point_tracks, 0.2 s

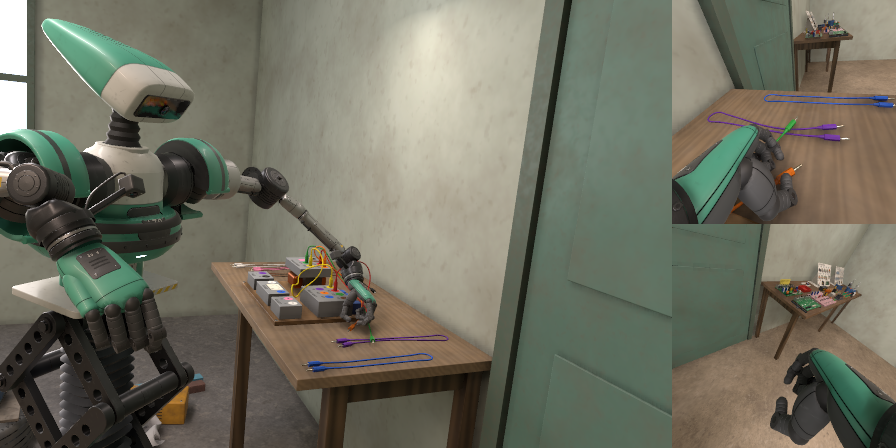R -239 151 659, 9 92 38, 77 18 -62, 10, tips 17 29 106, 18 65 108, 7 44 74, -10 40 66, -21 39 59. L 49 290 1549, -35 90 -27, -82 -16 54, 10, tips 17 -29 107, 18 -65 107, 6 -43 74, -10 -40 66, -21 -39 59. Base. Camera 545, 9 -98 -16
0: (114.3, 258.7, 0.613)
1: (132.0, 342.8, 0.668)
2: (145.4, 350.8, 0.650)
3: (0.017, 0.029, 0.106)
4: (0.018, 0.065, 0.108)
5: (0.007, 0.044, 0.074)
6: (-0.010, 0.040, 0.066)
7: (-0.021, 0.039, 0.059)
10: (366.0, 285.4, 1.581)
11: (347.6, 323.0, 1.557)
12: (356.4, 325.7, 1.541)
13: (0.017, -0.029, 0.107)
14: (0.018, -0.065, 0.107)
15: (0.006, -0.043, 0.074)
16: (-0.010, -0.040, 0.066)
17: (-0.021, -0.039, 0.059)
base: (0.000, 0.000, 0.000)

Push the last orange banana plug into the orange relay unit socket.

0: (114.0, 258.7, 0.613)
1: (131.8, 342.9, 0.668)
2: (145.3, 350.9, 0.649)
4: (0.017, 0.066, 0.108)
5: (0.007, 0.044, 0.073)
7: (-0.022, 0.039, 0.060)
10: (365.0, 285.1, 1.580)
11: (347.6, 323.2, 1.559)
12: (356.4, 325.9, 1.544)
13: (0.017, -0.030, 0.107)
15: (0.006, -0.044, 0.074)
16: (-0.010, -0.041, 0.066)
17: (-0.021, -0.039, 0.060)
